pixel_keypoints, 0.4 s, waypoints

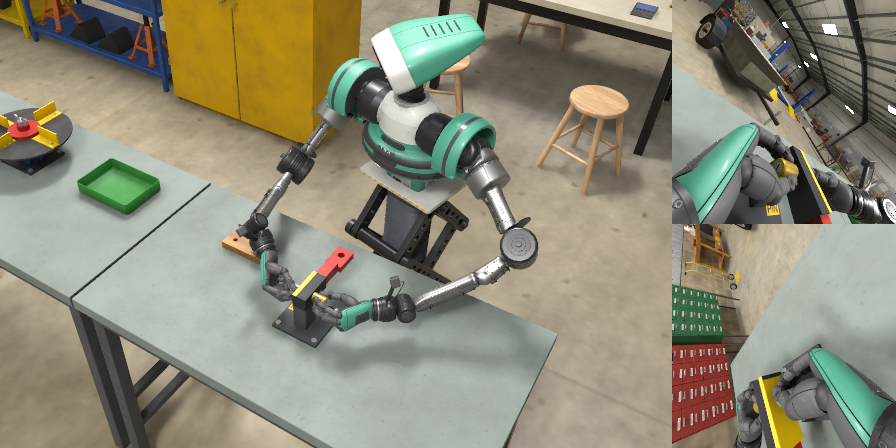R -108 173 1865, 84 38 -39, -40 92 2, 0, tips 22 45 121, 20 53 125, 6 56 125, -10 43 56, -22 42 51. L -41 196 1839, -85 -36 38, 53 -56 64, 15, tips 16 -29 124, 23 -57 125, 7 -61 124, -10 -43 56, -22 -42 50. Base. Camera 1482, 2 -75 -66

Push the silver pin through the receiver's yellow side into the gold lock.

R425569502464588502460603502t498524486i499481491m499480490r500500500l500500500 L521637502484606500480613505t504463483i497516493m498516493r500500500l500500500
